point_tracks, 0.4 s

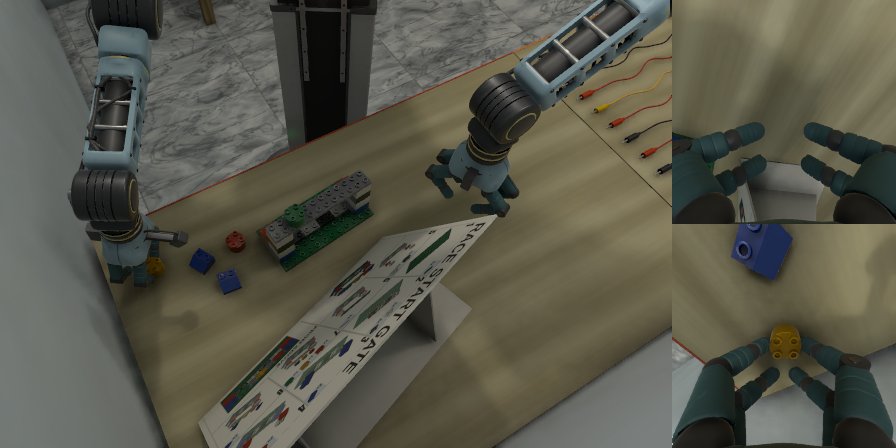R -328 67 839, -14 47 87, -4 88 -48, 26, tips 18 -20 131, 19 23 131, -19 13 129, -19 -13 129. L 215 -42 834, 0 48 88, 82 50 -27, 33, tips 19 25 109, 19 -24 109, -19 -25 109, -19 24 109. Base. Camera 792, 0 -48 -88
0: (123.1, 230.1, 0.734)
1: (142.4, 250.3, 0.850)
2: (136.2, 275.6, 0.828)
3: (0.018, -0.020, 0.131)
4: (0.019, 0.023, 0.131)
5: (-0.019, 0.013, 0.129)
6: (-0.019, -0.013, 0.129)
10: (482.8, 154.5, 0.728)
11: (478.3, 205.3, 0.827)
12: (450.0, 189.9, 0.841)
13: (0.019, 0.025, 0.109)
14: (0.019, -0.024, 0.109)
15: (-0.019, -0.025, 0.109)
16: (-0.019, 0.024, 0.109)
base: (0.000, 0.000, 0.000)

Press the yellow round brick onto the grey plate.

0: (127.4, 202.7, 0.688)
1: (142.8, 235.7, 0.797)
2: (144.8, 252.2, 0.783)
3: (0.018, 0.001, 0.122)
4: (0.019, -0.009, 0.117)
5: (-0.019, -0.007, 0.119)
6: (-0.019, 0.007, 0.119)
10: (483.0, 154.3, 0.728)
11: (478.4, 205.1, 0.827)
12: (450.1, 189.8, 0.841)
14: (0.019, -0.025, 0.109)
16: (-0.019, 0.025, 0.109)
